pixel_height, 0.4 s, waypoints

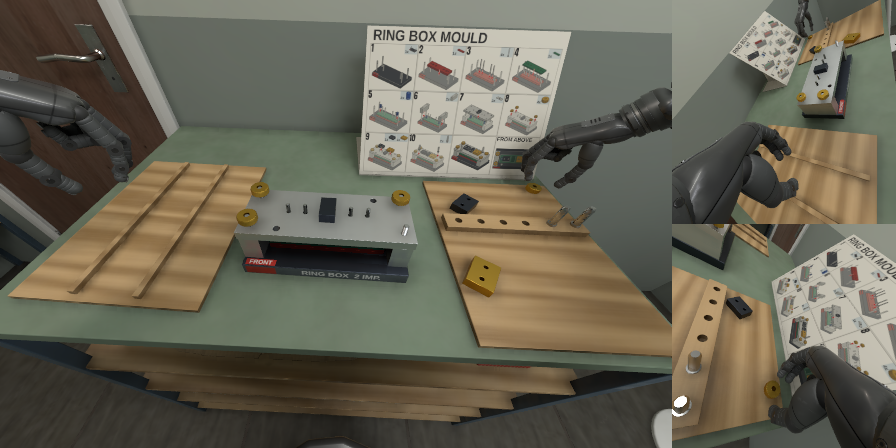R 455 295 428, 0 100 0, -83 0 55, 40, tips 15 19 124, 24 74 126, 6 74 125, -10 40 66, -22 39 60. L -307 189 258, 1 100 1, -75 1 -66, 34, tips 15 -23 124, 24 -71 125, 6 -71 125, -10 -40 66, -22 -39 60. Base. Head -4 30. Camera 340, 2 72 69, 100 -2 0

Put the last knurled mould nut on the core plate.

R543176045500500500499t500500500i500499500m500500500l500500500 L094176151500500500501t500500500i500500500m500500500r500500500l500500500 B500500500 E501500
